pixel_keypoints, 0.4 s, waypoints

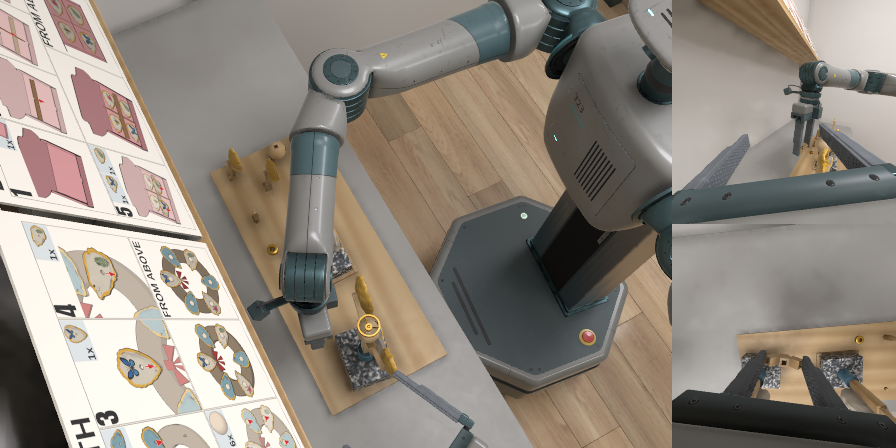R -43 183 1277, 1 40 92, -24 -89 39, 65. L 61 296 1086, -79 -53 31, 58 -81 8, 128. Base. Camera 1404, -1 -39 -92

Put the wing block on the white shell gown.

R474473440486543448469488444 B500500500
